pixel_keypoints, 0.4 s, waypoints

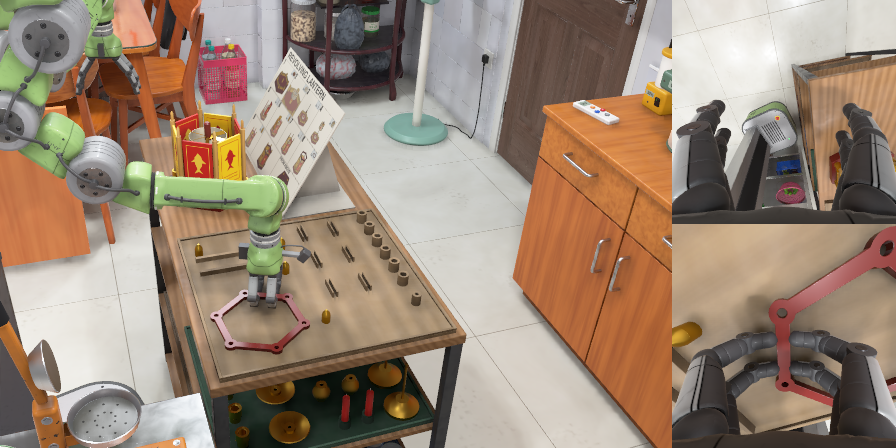R -145 157 1595, -4 83 55, -9 55 -83, 10, tips 18 -14 130, 18 13 130, -18 13 130, -18 -13 130. L -605 -364 2043, -4 83 55, 99 -3 13, 126, tips 18 74 147, 18 -74 147, -18 -74 147, -18 74 147. Base. Camera 1028, 4 -83 -56

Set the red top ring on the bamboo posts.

R429537498430602495428611501t500517487i500472479m500474479r500527479 L268231500301295500245296500 B500500500
